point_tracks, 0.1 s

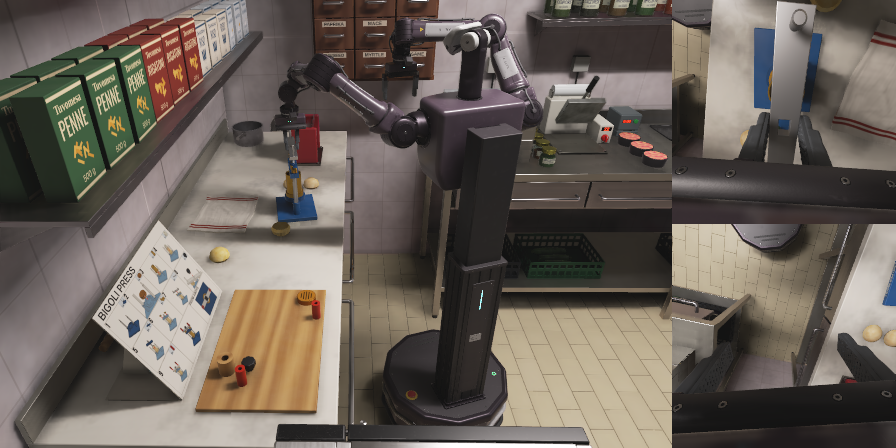R 245 -497 1885, 2 86 51, -96 16 -23, 110. L -167 -295 1861, 2 86 51, -99 9 -11, 29. Base. Camera 973, -2 -86 -51
0: (400.2, 61.6, 1.824)
1: (414.5, 91.9, 1.900)
2: (383.0, 95.4, 1.870)
10: (288.8, 114.6, 1.799)
11: (284.6, 145.8, 1.858)
12: (297.4, 144.8, 1.863)
base: (0.000, 0.000, 0.000)

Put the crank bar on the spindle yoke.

0: (400.1, 61.6, 1.824)
1: (414.4, 91.9, 1.900)
2: (382.9, 95.5, 1.870)
10: (288.4, 116.1, 1.800)
11: (288.0, 147.0, 1.861)
12: (293.3, 146.6, 1.863)
